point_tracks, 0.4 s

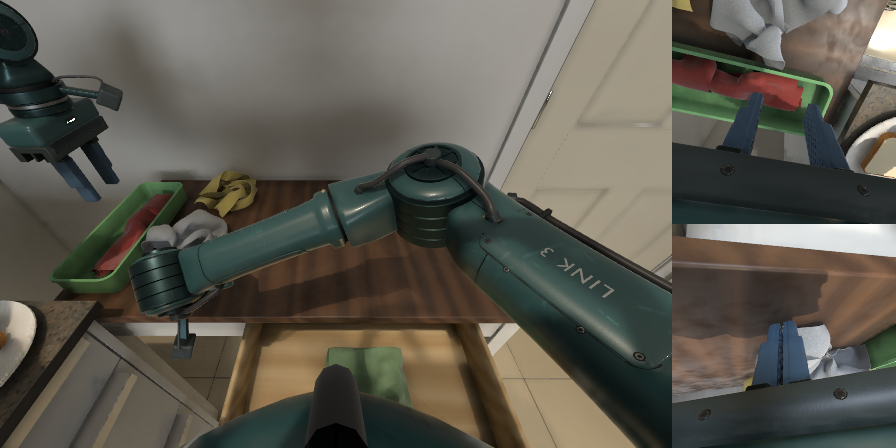R -245 110 491, -27 22 94, -91 25 -33, 2. L -390 -64 437, 0 74 68, 0 68 -74, 39. Base. Head 0 42. Camera 1279, 0 -74 -67
0: (186.7, 281.4, 0.378)
1: (209.1, 280.5, 0.494)
2: (196.5, 284.3, 0.487)
10: (45.1, 109.6, 0.356)
11: (86.5, 194.9, 0.415)
12: (110.0, 174.4, 0.459)
base: (0.000, 0.000, 0.000)
head: (0.000, 0.732)

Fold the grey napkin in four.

0: (188.4, 267.6, 0.356)
1: (213.0, 272.0, 0.472)
2: (199.2, 276.3, 0.465)
10: (45.1, 109.5, 0.356)
11: (86.4, 194.9, 0.415)
12: (110.0, 174.4, 0.459)
